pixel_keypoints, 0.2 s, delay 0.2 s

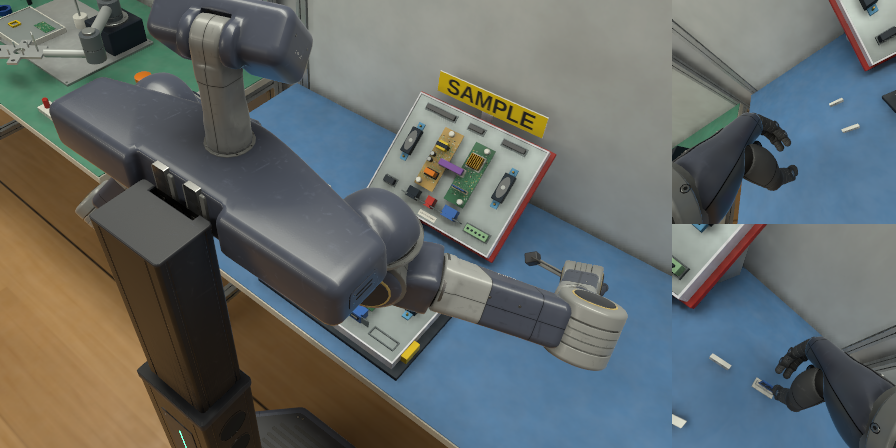R 502 173 1351, -1 68 73, 62 -57 54, 16, tips 15 32 124, 24 62 125, 6 63 125, -10 40 66, -22 39 60. L -214 -173 1566, -1 69 73, -45 65 -61, 30, tips 15 -25 125, 23 -69 125, 7 -69 126, -10 -40 66, -21 -39 59. Base. Camera 1978, 1 -68 -73

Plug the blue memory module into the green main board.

R745573509726631510732618507t500500500i500499500m500500500r500500500l500500500 L410338500408406499421387502t500500500i500500500m500500500r500500500l500500500 B500500500
